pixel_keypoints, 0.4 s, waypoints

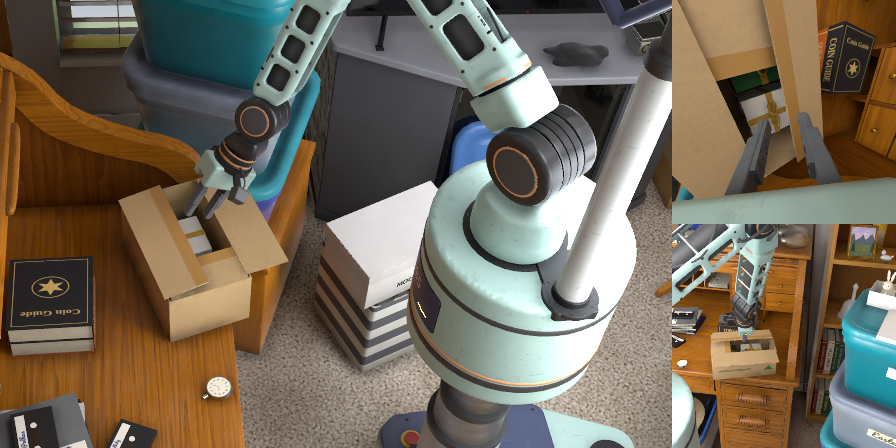R -243 -14 1888, -54 71 46, -72 -11 -68, 30. Camera 1580, 10 -66 -74

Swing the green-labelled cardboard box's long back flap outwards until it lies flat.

R389419502362496499340489498
